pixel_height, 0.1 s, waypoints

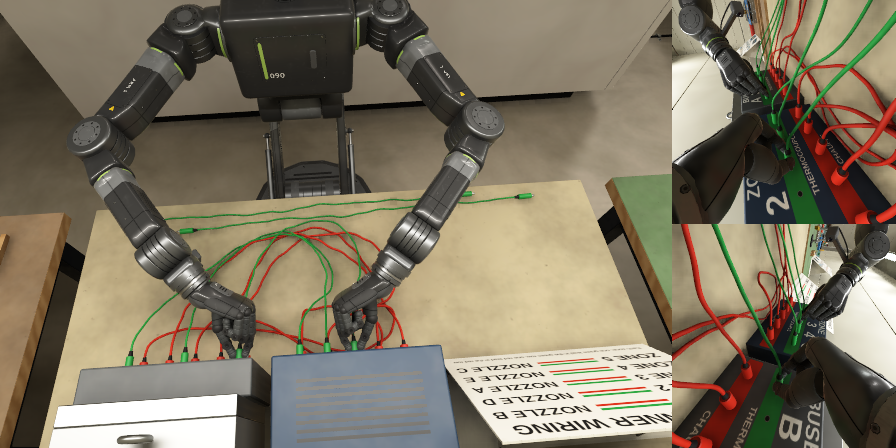R -191 772 153, 9 54 -84, 99 0 11, 0, tips 17 36 124, 16 57 126, 6 45 63, -10 43 56, -22 42 51. L 20 772 165, 1 55 -84, 100 0 1, 0, tips 17 -37 124, 16 -58 126, 7 -45 62, -10 -43 56, -22 -42 51. Base. Camera 887, -2 88 47, 100 2 0

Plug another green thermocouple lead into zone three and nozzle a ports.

R238351113500501500500t501500500i500501500m500500499r500500500l501499500 L354345115500499499500t500501500i500500500m500501501r500500500l500500500 B500500500
